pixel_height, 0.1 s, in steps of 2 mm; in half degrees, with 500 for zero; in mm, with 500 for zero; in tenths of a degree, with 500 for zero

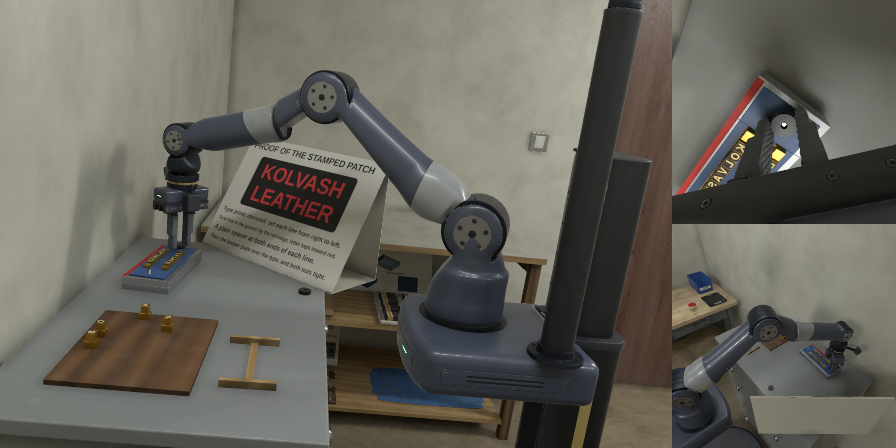R -303 383 1269, 0 100 0, 64 0 77, 25. Base. Camera 1379, 3 23 97, 99 -11 0

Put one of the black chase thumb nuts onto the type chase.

R178241498499558501490 B500500500
